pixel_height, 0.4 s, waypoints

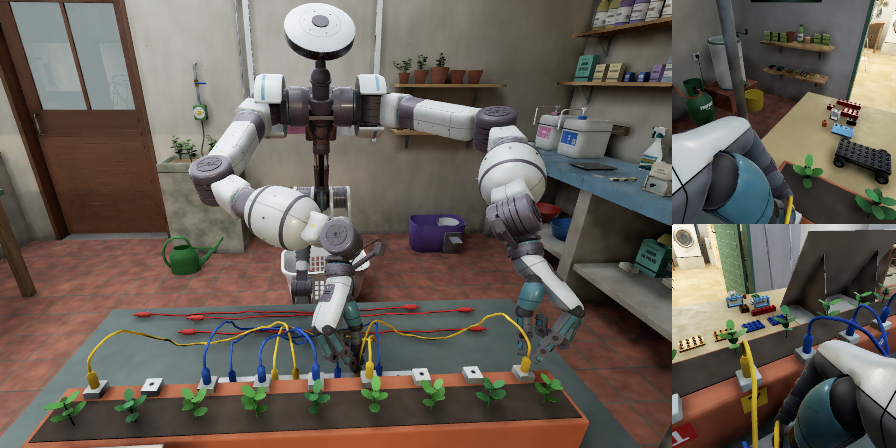R 40 519 527, 40 87 -28, -67 8 -74, 0, tips 19 48 153, 25 68 156, 9 54 89. L 353 443 479, -38 86 -34, -74 -6 67, 0, tips 19 -49 154, 24 -68 156, 9 -54 89. Base. Camera 602, 0 39 92, 100 0 0

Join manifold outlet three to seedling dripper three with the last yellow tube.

R354360083500500499504t502492499i499508499m500501504 L530348159501500501504t502509499i499493499m500500504 B500500500
